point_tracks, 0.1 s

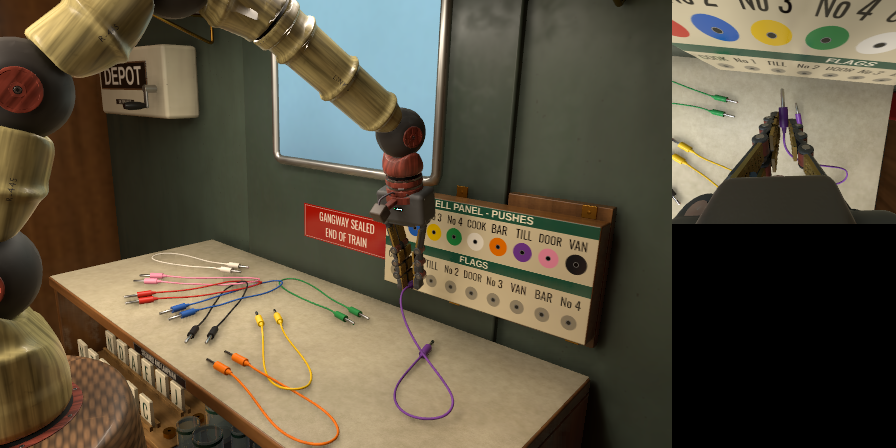R 142 100 976, 13 90 41, 80 15 -58, 14. Base. Camera 486, 1 -97 -25
0: (406.2, 218.0, 0.927)
1: (402.9, 274.3, 0.985)
2: (418.7, 278.0, 0.966)
base: (0.000, 0.000, 0.000)

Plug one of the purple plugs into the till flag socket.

0: (400.8, 221.1, 0.949)
1: (401.9, 276.7, 1.003)
2: (410.5, 279.3, 0.990)
